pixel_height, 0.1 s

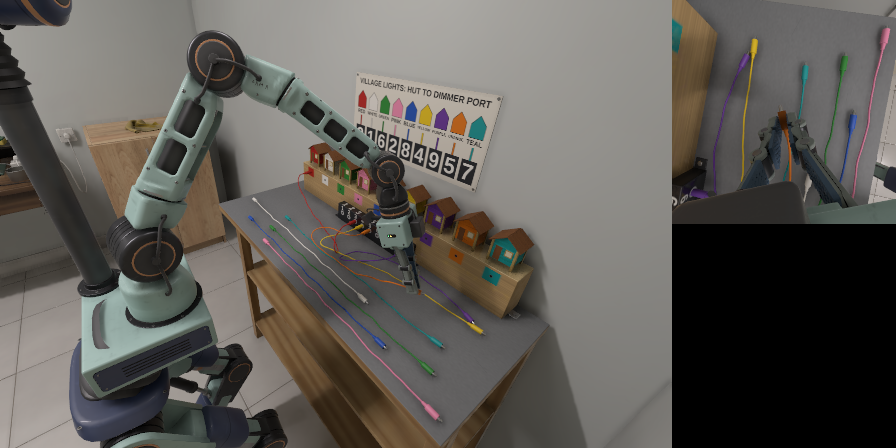R 191 498 540, 31 94 -18, -46 -1 -89, 11. Base. Camera 598, 1 53 85, 100 -2 0

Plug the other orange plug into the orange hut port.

R415276115500483501489
